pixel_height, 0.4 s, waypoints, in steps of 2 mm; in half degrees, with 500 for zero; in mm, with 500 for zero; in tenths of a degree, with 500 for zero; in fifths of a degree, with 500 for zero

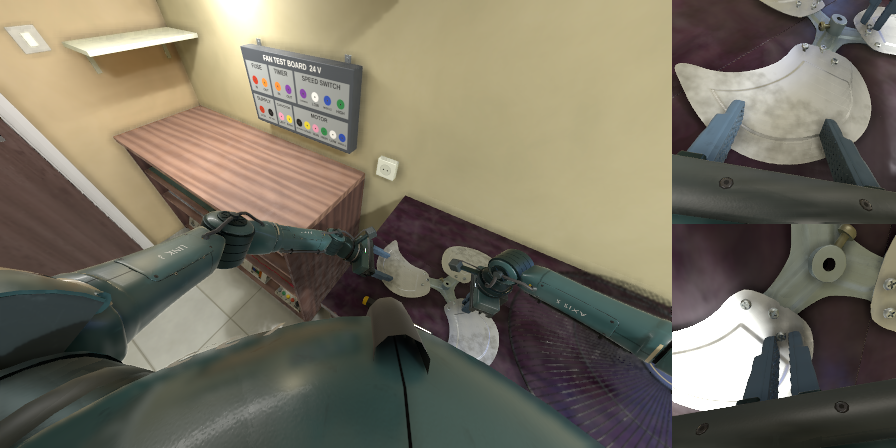R 366 624 248, 0 100 0, 41 0 91, 11. L 162 627 376, 83 55 -5, -6 0 -100, 72. Base. Head 11 49. Camera 1394, 0 75 66, 100 0 0

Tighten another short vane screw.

R461303385500500500499 L384269374500500505501 E500499
